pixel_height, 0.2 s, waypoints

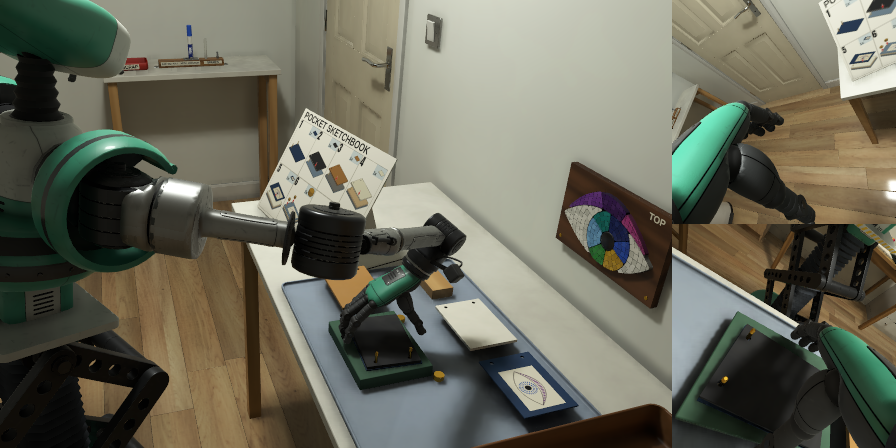R 115 726 975, 0 100 -6, -98 -1 -22, 96, tips 15 -25 116, 21 120 115, 4 120 117, -13 119 114, -29 116 94. L -550 385 1505, 0 100 0, -69 0 -72, 96, tips 15 12 123, 21 -106 124, 4 -106 125, -13 -107 122, -28 -104 102. Base. Camera 771, 2 45 89, 100 -3 0

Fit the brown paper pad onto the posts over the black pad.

R384326065500499500500t500501500i500499502m500500500r500500500l500500500 B500500500
